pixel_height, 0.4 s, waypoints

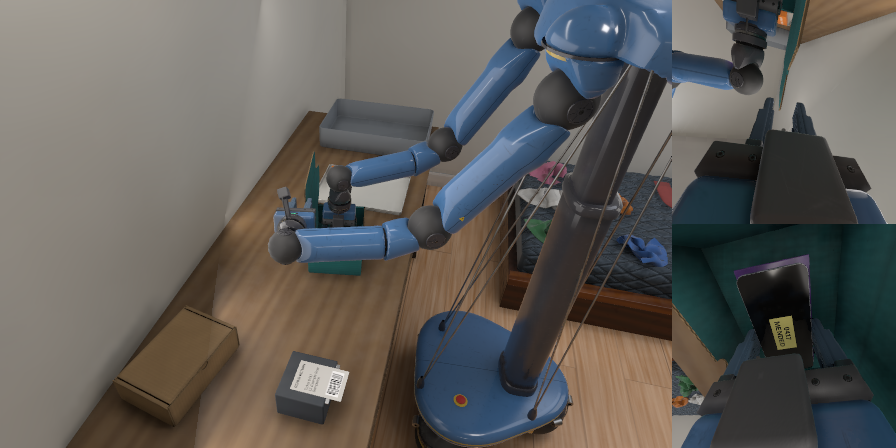R 16 965 1131, 0 100 0, -100 0 9, 73. L -84 734 996, 10 21 97, -100 3 9, 29. Base. Camera 1004, 0 63 78, 100 -1 0

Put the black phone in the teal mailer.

R338241026500500500512 L301203270500500500500 B500500500
